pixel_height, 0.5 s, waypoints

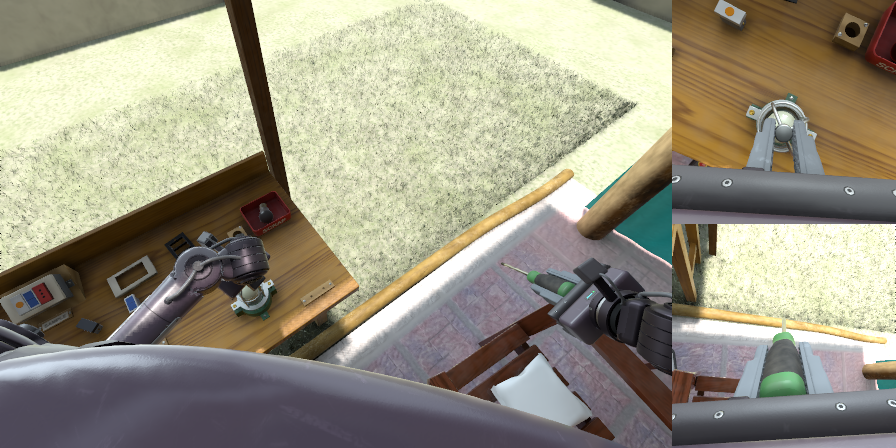R 378 528 212, -6 77 64, 68 -44 59, 29. L -220 679 285, -32 92 23, 58 0 82, 16. Base. Head 11 57. Camera 840, 0 84 54, 100 0 0

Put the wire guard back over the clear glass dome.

R547282313500500500471 L241277161500502500484 B500500500
